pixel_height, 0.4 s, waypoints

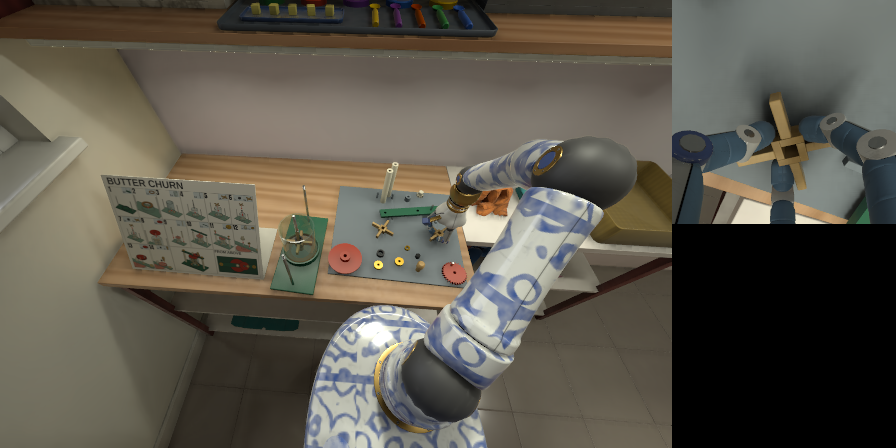R 346 708 464, 0 100 0, 17 0 99, 24, tips 0 -16 145, 19 10 146, -20 10 146. Base. Camera 738, 0 81 58, 100 0 0

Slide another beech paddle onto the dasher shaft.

R440231047500500500485t500507496i486493494m514493494
